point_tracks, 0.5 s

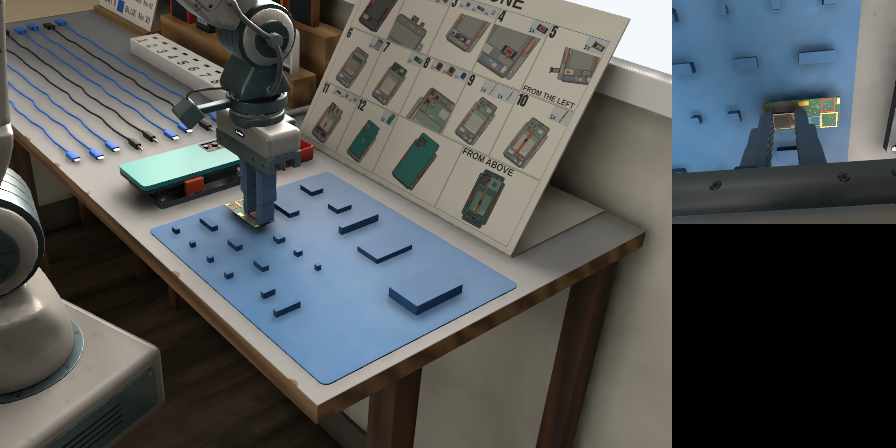R -95 -20 989, -3 86 50, -63 -41 66, 19. Camera 509, 3 -86 -50
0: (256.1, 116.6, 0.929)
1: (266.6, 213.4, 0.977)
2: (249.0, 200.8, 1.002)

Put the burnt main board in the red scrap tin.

0: (257.6, 73.0, 0.923)
1: (263.8, 169.6, 0.977)
2: (254.6, 163.6, 0.991)
